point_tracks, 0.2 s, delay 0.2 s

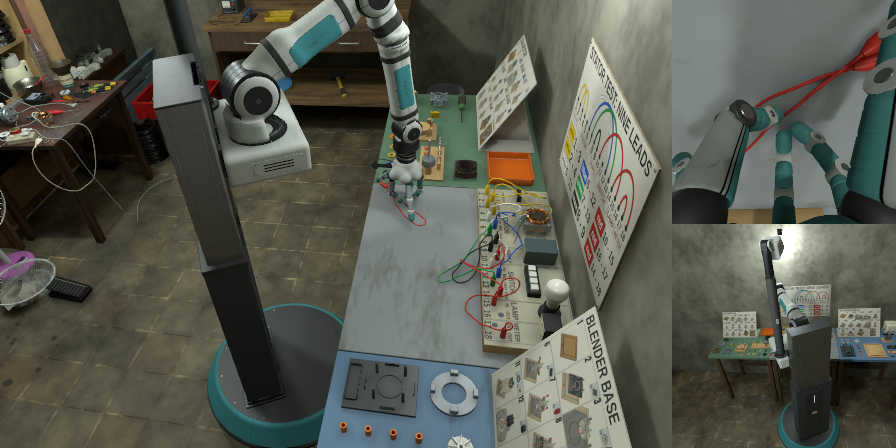R 220 -83 1586, 7 76 65, 92 -29 25, 14, tips 0 -15 146, 112 -37 130, 9 12 146, -9 12 146, -109 -36 132. Base. Camera 1017, -7 -75 -66
0: (404.7, 165.7, 1.508)
1: (399.1, 198.5, 1.582)
2: (408.6, 195.5, 1.590)
3: (0.000, -0.015, 0.146)
4: (0.112, -0.037, 0.130)
5: (0.009, 0.012, 0.146)
6: (-0.009, 0.012, 0.146)
7: (-0.109, -0.036, 0.132)
base: (0.000, 0.000, 0.000)

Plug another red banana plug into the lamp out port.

0: (404.4, 168.6, 1.515)
1: (399.0, 201.0, 1.589)
2: (408.2, 198.1, 1.597)
3: (0.000, -0.014, 0.146)
5: (0.008, 0.011, 0.146)
6: (-0.008, 0.011, 0.146)
7: (-0.113, -0.037, 0.129)
